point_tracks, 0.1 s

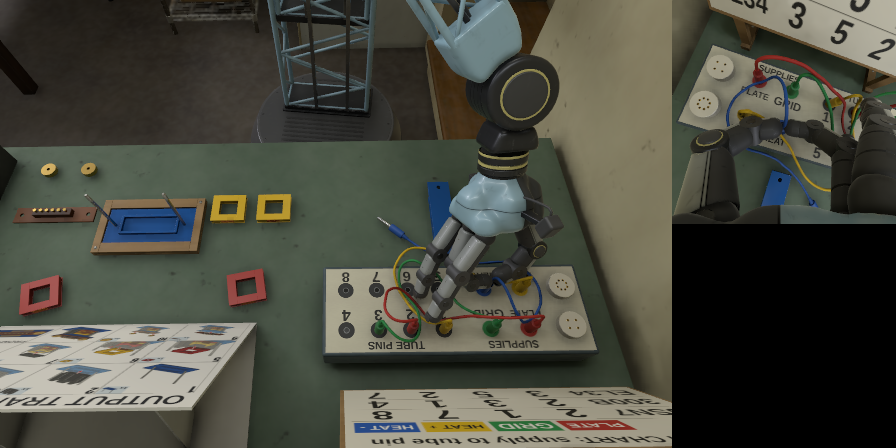R 228 88 614, 9 89 45, -96 19 -19, 1, tips 0 -14 156, 30 106 171, 0 10 159, -30 97 176. Camera 678, -2 -48 -88
0: (496.7, 209.2, 0.559)
1: (496.1, 281.2, 0.616)
2: (483.3, 284.4, 0.611)
3: (0.000, -0.014, 0.156)
4: (0.030, 0.106, 0.171)
5: (0.000, 0.010, 0.159)
6: (-0.030, 0.097, 0.176)

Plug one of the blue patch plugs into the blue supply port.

0: (494.5, 214.1, 0.568)
1: (493.2, 284.6, 0.625)
2: (481.2, 287.5, 0.621)
3: (0.000, -0.003, 0.149)
4: (0.030, 0.110, 0.169)
5: (0.000, -0.010, 0.146)
6: (-0.030, 0.102, 0.173)
